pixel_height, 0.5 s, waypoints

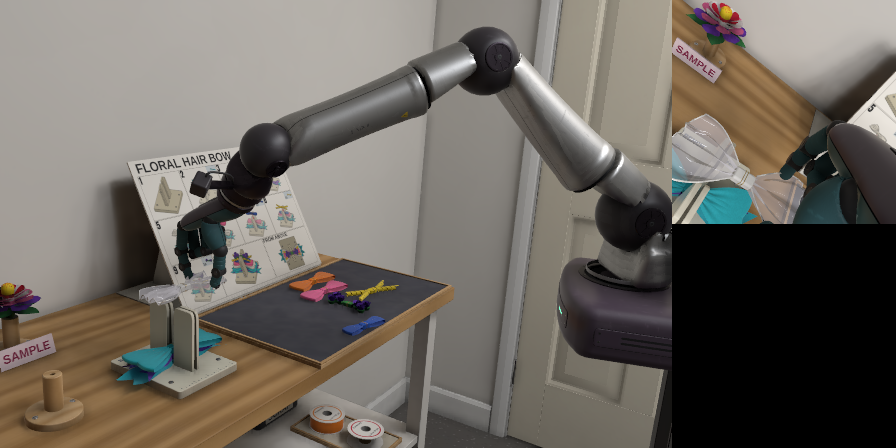R -190 354 1003, 0 100 0, -82 0 57, 26, tips 15 18 124, 15 75 125, 6 45 63, -10 42 56, -22 41 51. Base. Camera 489, 1 25 97, 100 -5 0

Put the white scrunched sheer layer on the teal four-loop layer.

R190280133499499500485t501512498i501487498m500500500r500499500l500500500 B500500500
